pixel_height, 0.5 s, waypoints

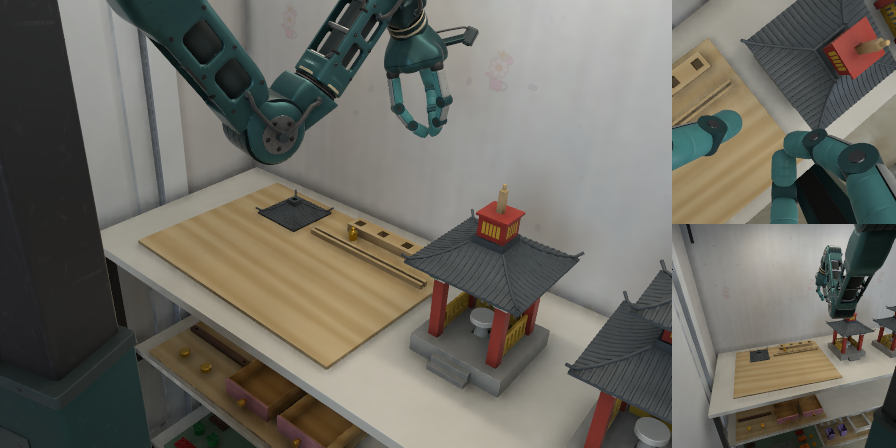R 153 370 963, 24 96 -16, -33 -8 -94, 24, tips 0 -43 152, 8 4 152, -8 4 152. Base. Camera 732, 1 50 87, 100 -2 0

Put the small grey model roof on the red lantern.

R356085373502437509499t500500500i500500500m500500500 B500500500
